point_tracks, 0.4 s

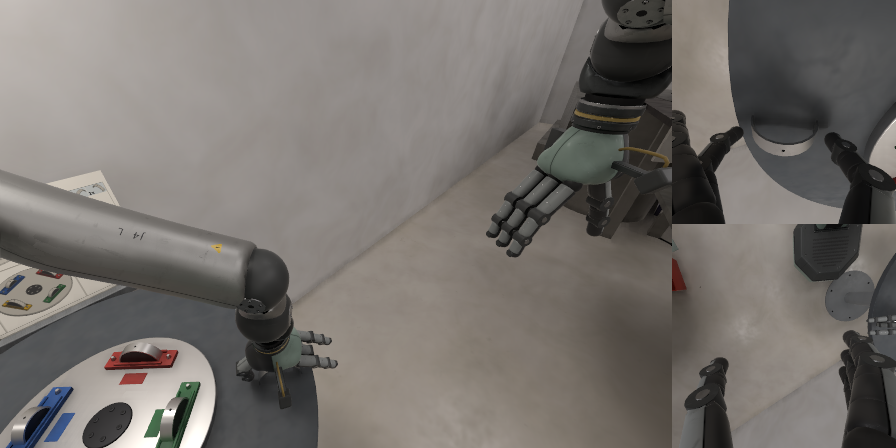R 308 11 425, 0 84 54, -98 10 -15, 126, tips 0 -75 145, 23 74 147, 0 74 147, -23 74 147. L -111 280 579, -6 68 74, -96 16 -22, 94, tips 0 57 145, 23 -103 129, 0 -55 147, -23 -103 129. Base. Camera 583, 0 -84 -55
0: (588.8, 148.3, 0.360)
1: (594.3, 225.3, 0.435)
2: (504.6, 235.8, 0.414)
3: (0.000, -0.075, 0.145)
4: (0.023, 0.074, 0.147)
5: (0.000, 0.074, 0.147)
6: (-0.023, 0.074, 0.147)
10: (271.9, 343.1, 0.491)
11: (248.0, 374.2, 0.567)
12: (306.8, 358.8, 0.592)
13: (0.000, 0.057, 0.145)
14: (0.023, -0.103, 0.129)
15: (0.000, -0.055, 0.147)
16: (-0.023, -0.103, 0.129)
base: (0.000, 0.000, 0.000)

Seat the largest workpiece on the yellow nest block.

0: (588.4, 148.5, 0.361)
1: (594.1, 225.4, 0.436)
2: (504.5, 235.9, 0.414)
10: (270.0, 326.3, 0.513)
11: (247.9, 372.6, 0.568)
12: (306.8, 357.2, 0.593)
14: (0.023, -0.102, 0.130)
16: (-0.023, -0.102, 0.129)
